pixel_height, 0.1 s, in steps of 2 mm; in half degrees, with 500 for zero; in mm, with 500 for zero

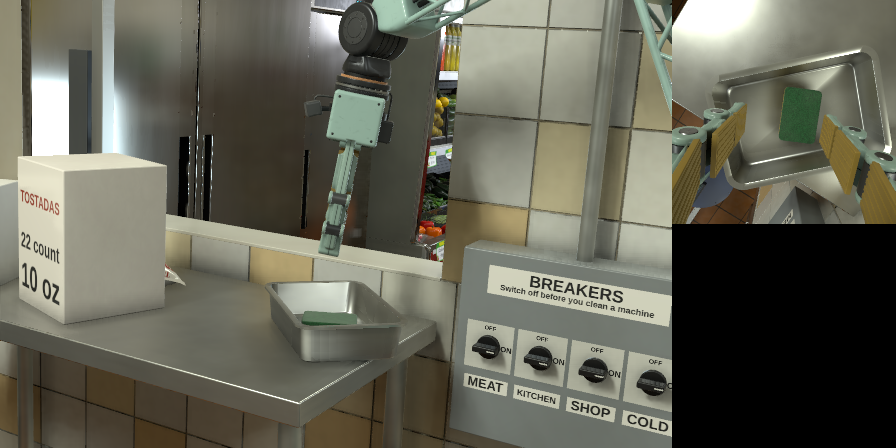R 11 301 1448, -14 99 1, 5 0 100, 82. Camera 1709, 1 19 98, 100 -6 0

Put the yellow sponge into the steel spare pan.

done
